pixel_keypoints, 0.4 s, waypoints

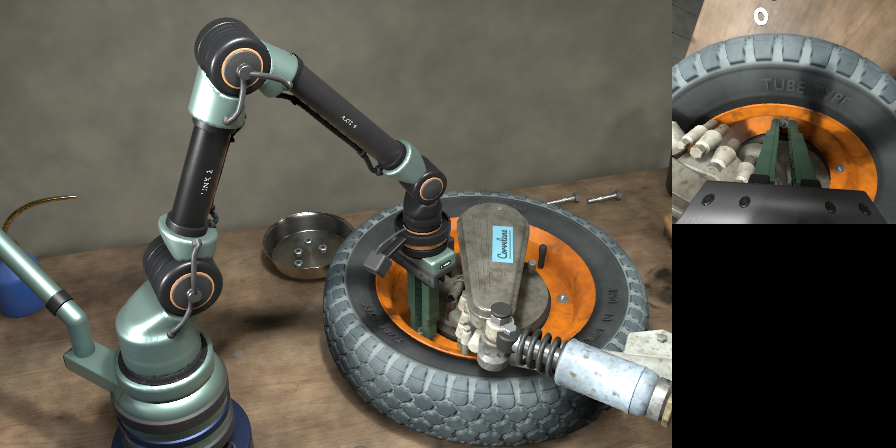R 117 135 1309, 6 81 59, -62 -43 66, 12. Camera 971, -6 -81 -58

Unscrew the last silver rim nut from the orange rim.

R585544500602657501570642500
